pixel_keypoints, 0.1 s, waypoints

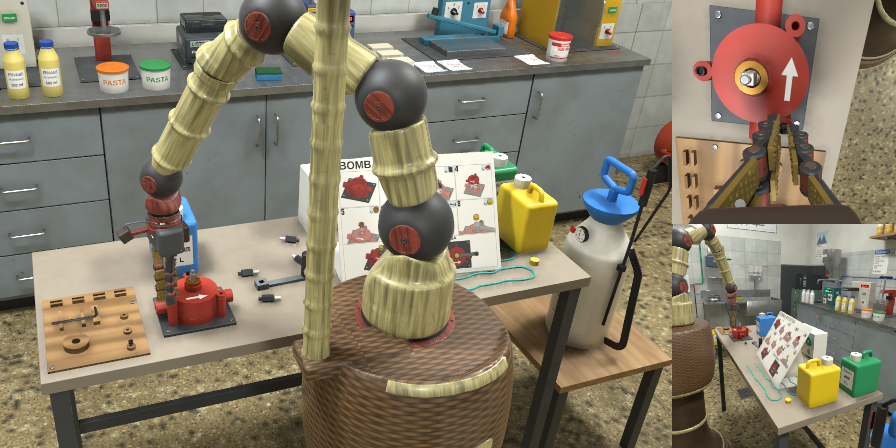R -354 149 1570, -6 87 49, 50 45 -74, 8. Base. Camera 1012, 6 -87 -50

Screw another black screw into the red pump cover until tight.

R330531500330597502335609499 B500500500
